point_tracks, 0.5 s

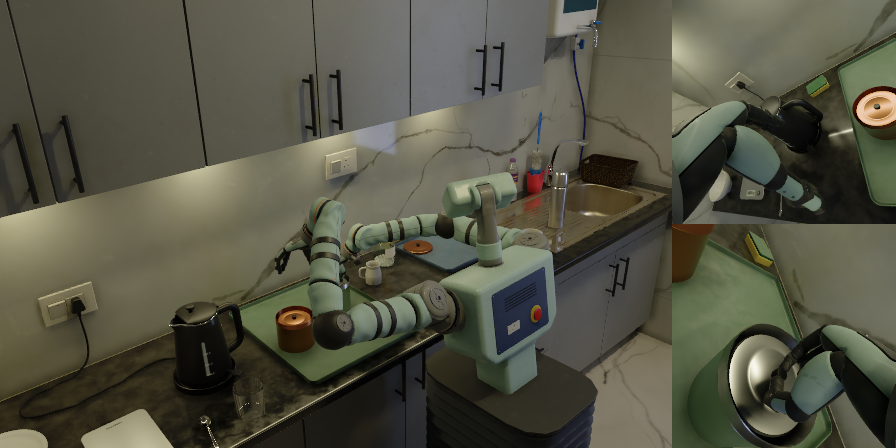R -12 200 2008, 0 91 41, -98 -7 16, 4, tips 16 27 91, 15 48 92, 5 38 52. L -98 124 1538, 5 92 39, 93 11 -36, 81, tips 13 10 103, 18 -89 104, 3 -90 105. Base. Camera 1060, -5 -92 -39
0: (331.4, 250.1, 1.959)
1: (334.8, 281.8, 2.006)
2: (328.0, 281.1, 2.010)
3: (0.016, 0.027, 0.091)
4: (0.015, 0.048, 0.092)
5: (0.005, 0.038, 0.052)
10: (294.2, 228.4, 1.491)
11: (315.2, 272.9, 1.521)
12: (280.4, 267.8, 1.556)
13: (0.013, 0.010, 0.103)
14: (0.018, -0.089, 0.104)
15: (0.003, -0.090, 0.105)
base: (0.000, 0.000, 0.000)

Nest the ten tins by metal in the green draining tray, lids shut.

0: (331.4, 249.2, 1.958)
1: (336.0, 281.0, 2.004)
2: (326.9, 280.1, 2.009)
3: (0.016, 0.020, 0.091)
4: (0.015, 0.056, 0.092)
5: (0.005, 0.038, 0.054)
10: (294.2, 228.4, 1.492)
11: (315.1, 272.9, 1.521)
12: (280.4, 267.8, 1.557)
